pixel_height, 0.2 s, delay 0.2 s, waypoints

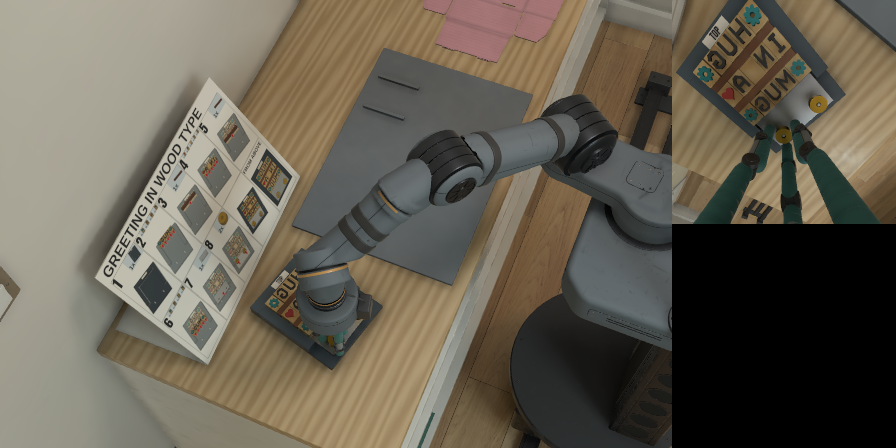R -104 1607 620, 0 100 0, 63 0 77, 30. Base. Camera 1644, -6 88 47, 100 6 0

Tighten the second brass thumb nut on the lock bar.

R333337038500492500491 B500500500
